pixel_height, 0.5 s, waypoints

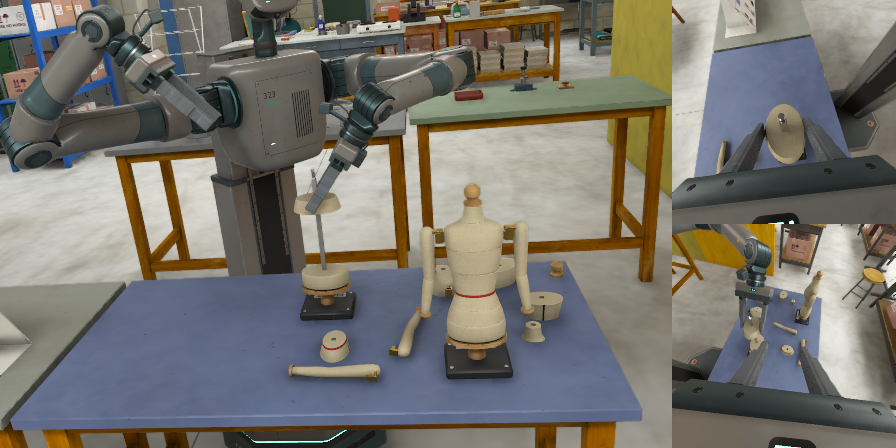R -276 240 1270, 67 74 -1, -2 0 -100, 59. L -97 475 1401, -58 81 7, 11 0 99, 72. Base. Camera 759, -4 36 93, 99 10 0

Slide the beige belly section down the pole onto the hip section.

R208118519500499500500 L320253152500499500489 B500500500
